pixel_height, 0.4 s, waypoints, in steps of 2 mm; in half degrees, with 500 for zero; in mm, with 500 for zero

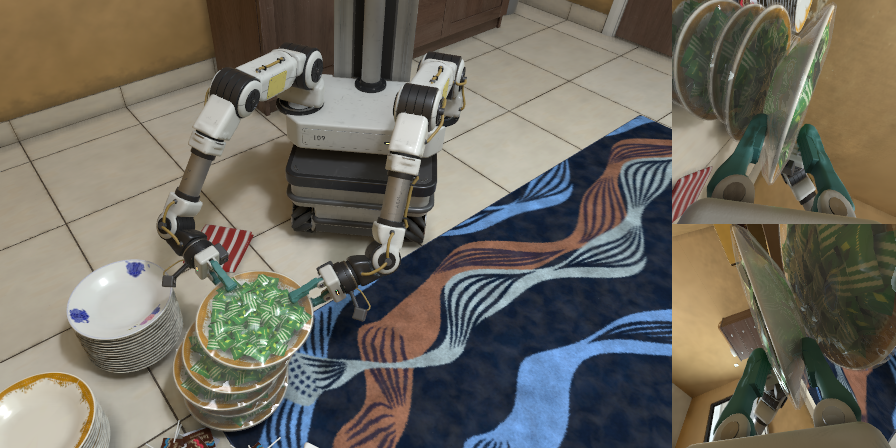R -217 847 693, 66 27 -70, -18 96 21, 29. L -70 849 662, -88 28 -37, -26 -96 -12, 28. Camera 1101, 0 69 72, 100 -1 0

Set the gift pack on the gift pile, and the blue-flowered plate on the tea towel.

R211298118500501501471 L279311117498501500472
